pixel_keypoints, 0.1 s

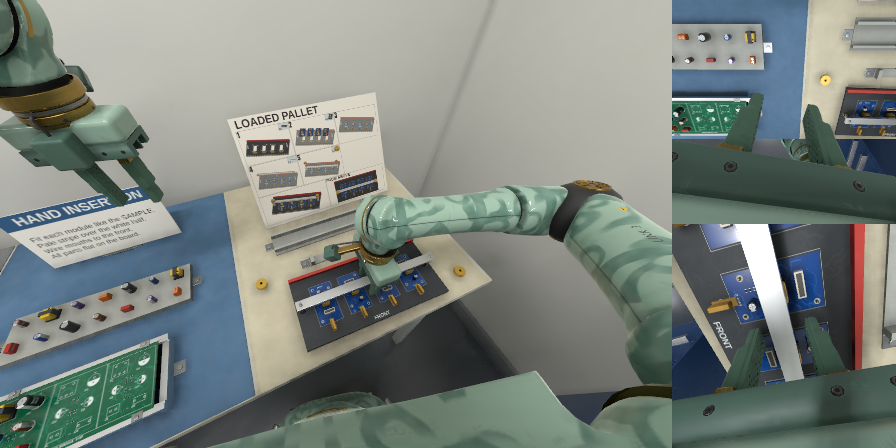R 75 128 511, 0 64 77, -36 -72 59, 41. L -305 -45 343, 0 64 77, 98 -13 11, 41. Base. Head -10 50. Camera 522, 0 -64 -77

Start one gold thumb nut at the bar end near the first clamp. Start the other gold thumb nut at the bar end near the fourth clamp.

R540539495539600496527565496 L231339505324452504281460504 B500500500
